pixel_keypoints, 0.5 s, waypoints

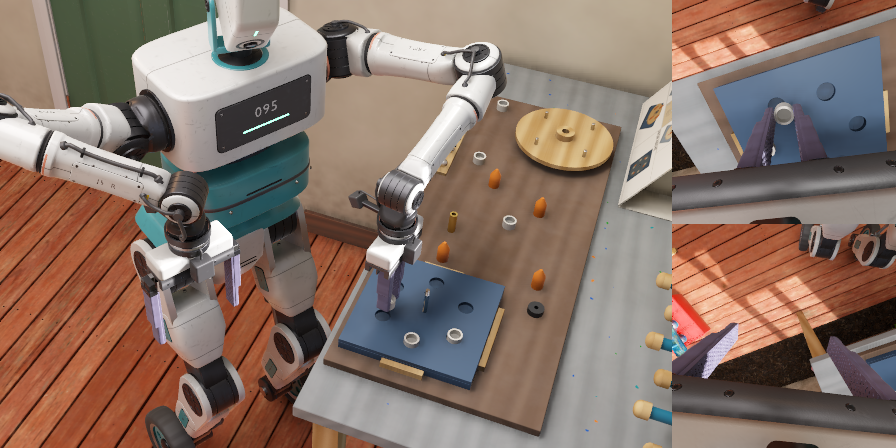R -229 150 1485, -4 73 68, 79 -40 47, 128. L 96 135 1661, -4 73 69, 50 -58 64, 26. Base. Camera 1312, 4 -73 -68

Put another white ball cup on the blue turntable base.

R357558500322665500399605500 L551552502551610500541630504 B500500500
